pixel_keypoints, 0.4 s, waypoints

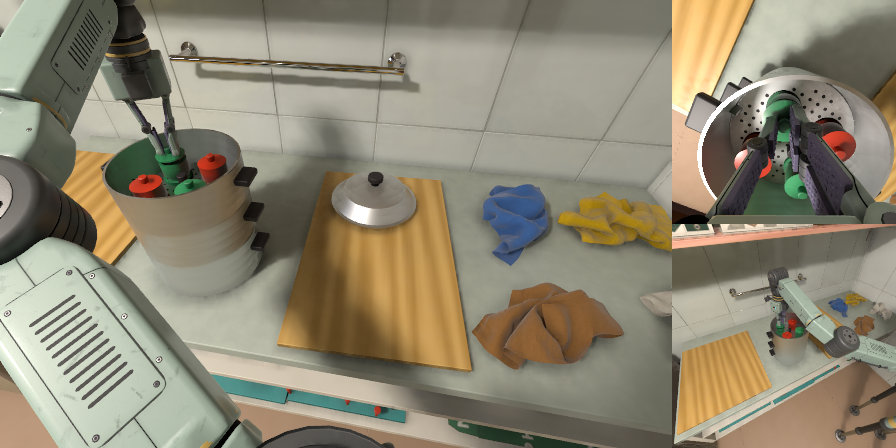R -313 -148 587, 0 73 69, 93 -26 27, 12. Base. Camera 560, 0 -72 -69

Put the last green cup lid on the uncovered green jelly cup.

R304286513317389507345381514 B500500500
